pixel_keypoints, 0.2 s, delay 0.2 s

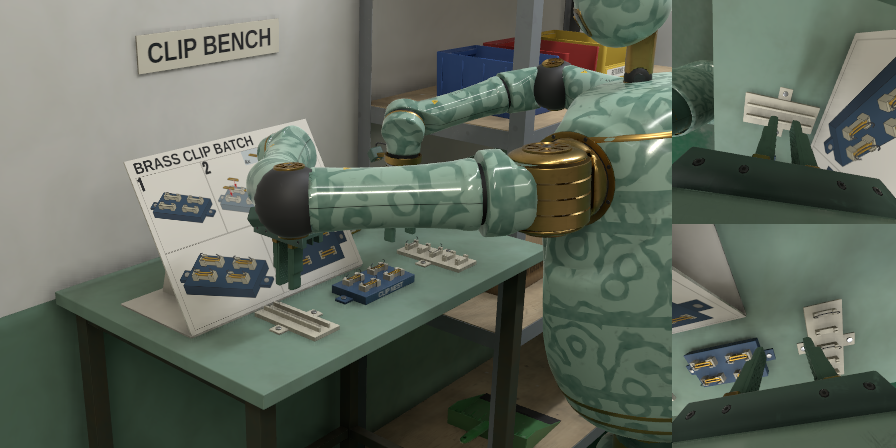R 122 13 1743, -1 94 33, 67 -24 71, 52. L -77 89 1481, -1 94 34, -74 -24 63, 18. Base. Camera 661, 0 -94 -33

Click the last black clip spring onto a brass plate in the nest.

R577411537563505537585491536 L451476500
